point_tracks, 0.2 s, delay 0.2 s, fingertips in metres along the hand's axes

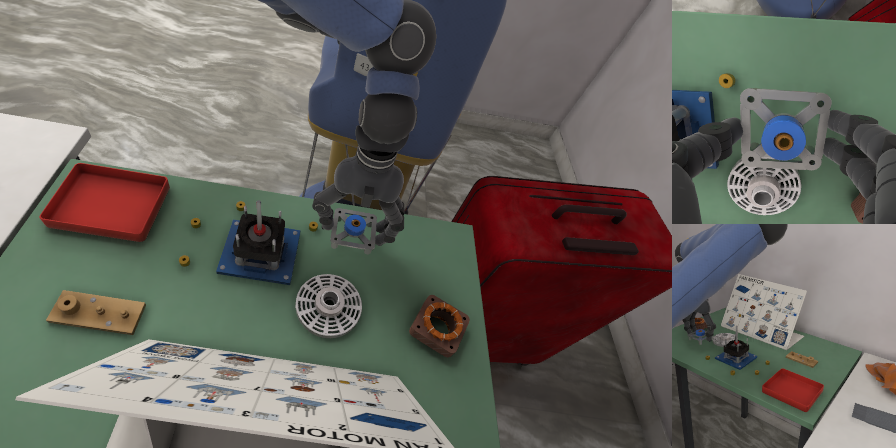R 36 4 759, -13 58 80, 98 17 4, 79, tips 0 -51 176, 15 50 178, -15 50 178. Base. Camera 688, 13 -59 -80
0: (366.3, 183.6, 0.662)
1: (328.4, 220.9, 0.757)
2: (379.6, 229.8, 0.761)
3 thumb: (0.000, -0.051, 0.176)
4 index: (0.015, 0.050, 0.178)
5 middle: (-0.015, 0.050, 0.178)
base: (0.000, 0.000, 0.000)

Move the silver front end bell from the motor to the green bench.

0: (378.0, 200.7, 0.703)
1: (345.0, 234.8, 0.799)
2: (386.3, 241.9, 0.801)
3 thumb: (0.000, -0.036, 0.174)
4 index: (0.015, 0.036, 0.177)
5 middle: (-0.015, 0.037, 0.177)
